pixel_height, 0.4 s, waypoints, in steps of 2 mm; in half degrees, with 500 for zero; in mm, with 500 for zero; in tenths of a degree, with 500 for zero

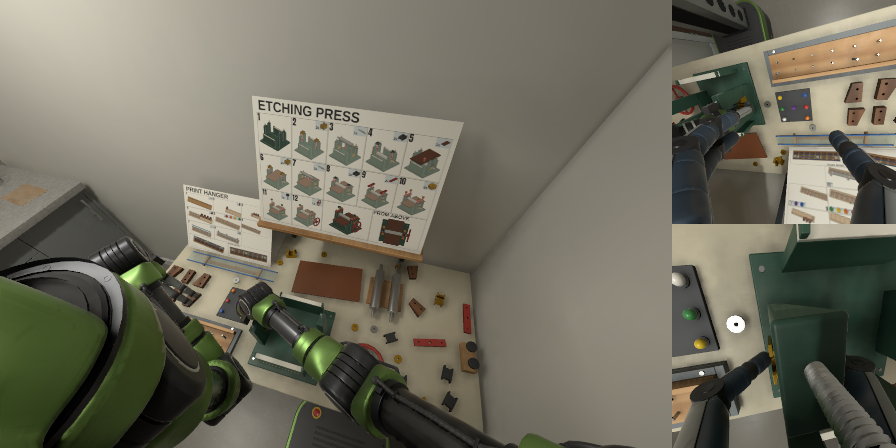R -249 886 294, 15 99 -1, 95 -15 -27, 27, tips 0 -22 145, 12 22 147, -12 22 147. L -455 680 317, 25 97 1, -83 21 51, 99, tips 0 59 145, 12 -57 147, -12 -57 147. Base. Camera 1835, 0 77 64, 100 0 0

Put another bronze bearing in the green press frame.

R259312519500499500516t500493500i500508500m500508500 L179289578500500500501t500500500i500500500m500500500 B500500500
